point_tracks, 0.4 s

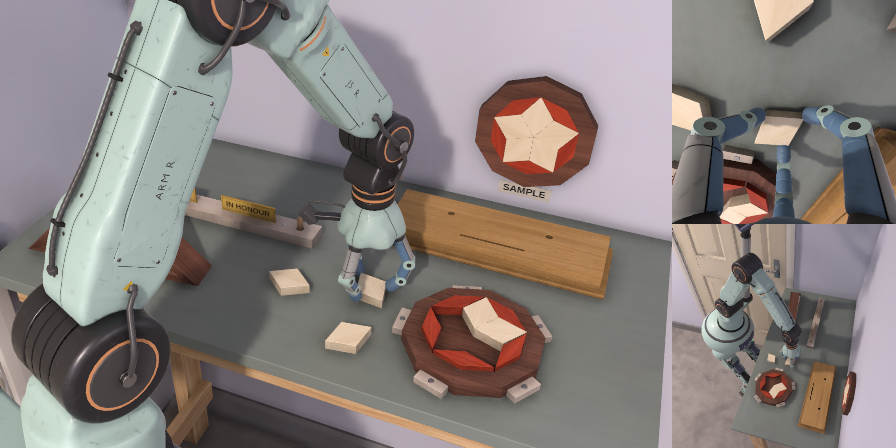R 49 85 1100, -1 80 60, 59 -48 65, 49, tips 0 -32 146, 28 16 146, -28 16 146. Base. Camera 1621, 1 -80 -59
0: (371.1, 215.0, 1.028)
1: (354.6, 292.3, 1.078)
2: (380.3, 268.0, 1.123)
3: (0.000, -0.032, 0.146)
4: (0.028, 0.016, 0.146)
5: (-0.028, 0.016, 0.146)
base: (0.000, 0.000, 0.000)

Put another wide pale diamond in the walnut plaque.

0: (371.3, 211.5, 1.025)
1: (357.8, 286.4, 1.079)
2: (377.6, 267.6, 1.114)
3: (0.000, -0.026, 0.145)
4: (0.021, 0.012, 0.145)
5: (-0.020, 0.012, 0.145)
